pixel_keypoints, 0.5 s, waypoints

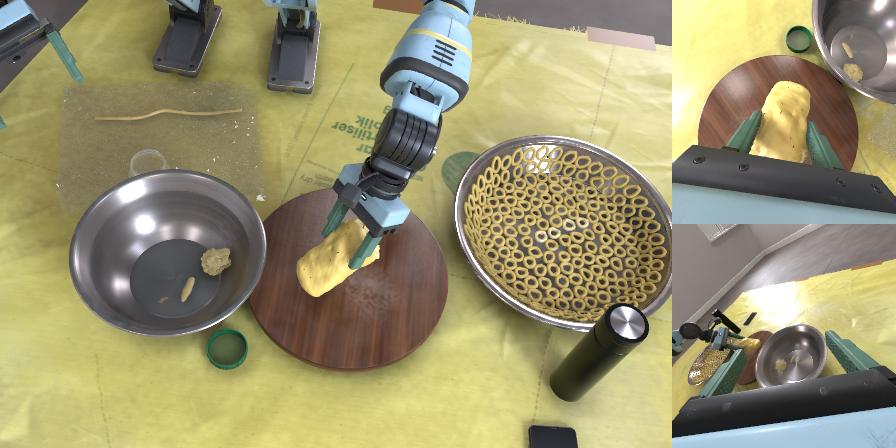R -406 -172 1013, 54 84 -5, -84 53 -10, 110. L 11 34 1156, -41 73 55, -58 -67 46, 60. Camera 1124, 8 -53 -84

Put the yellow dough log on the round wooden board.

L549450521502511519530560521
